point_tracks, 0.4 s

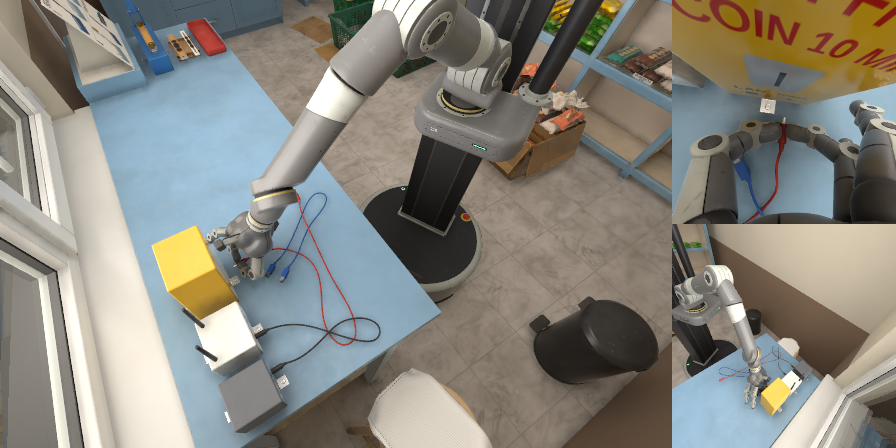R -254 101 855, -46 60 66, -58 -76 28, 4, tips 0 -15 159, 30 94 176, 0 12 160, -30 93 176. Camera 1561, 0 -55 -84
0: (250.9, 235.4, 0.776)
1: (239.9, 265.4, 0.852)
2: (235.4, 258.1, 0.859)
3: (0.000, -0.015, 0.159)
4: (0.030, 0.094, 0.176)
5: (0.000, 0.012, 0.160)
6: (-0.030, 0.093, 0.176)

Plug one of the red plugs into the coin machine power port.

0: (245.5, 239.1, 0.769)
1: (234.9, 267.0, 0.849)
2: (231.2, 260.7, 0.854)
3: (0.000, -0.007, 0.154)
5: (0.000, 0.002, 0.155)
